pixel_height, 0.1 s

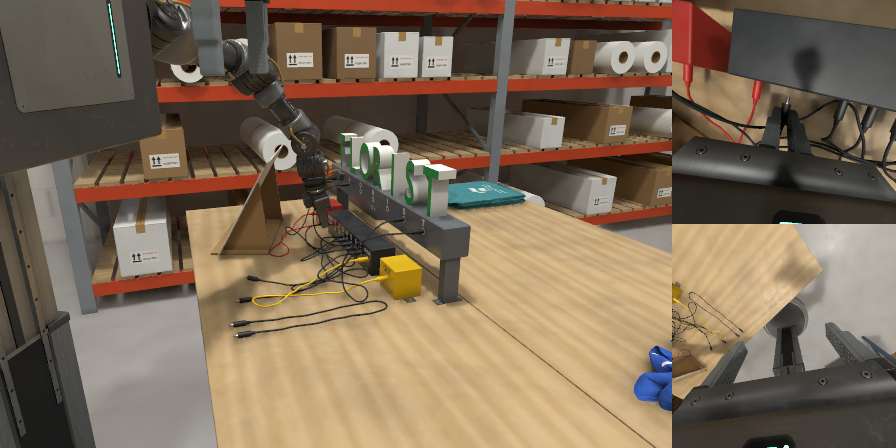R -100 -3 511, 0 100 0, -20 0 -98, 110. L -43 465 1404, 15 94 31, 31 25 -92, 11. Base. Camera 530, 0 32 95, 100 1 0

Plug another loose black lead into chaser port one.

R236061534 L324226051500500500489 B500500500
